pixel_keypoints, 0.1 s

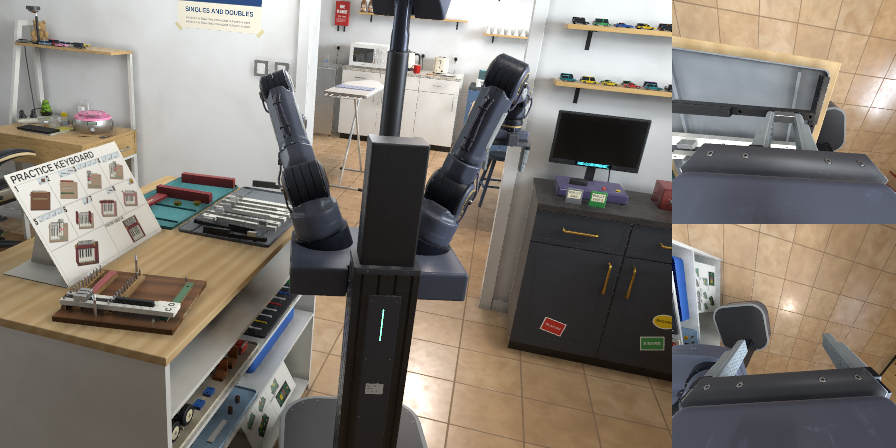R 530 -181 1821, -8 93 35, 100 5 8, 110. L -152 -146 2097, -4 93 36, 97 11 -20, 27. Base. Camera 1544, 8 -93 -35

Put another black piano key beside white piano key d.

R671358500645412500684415500 L455377483457426485452426482 B500500500
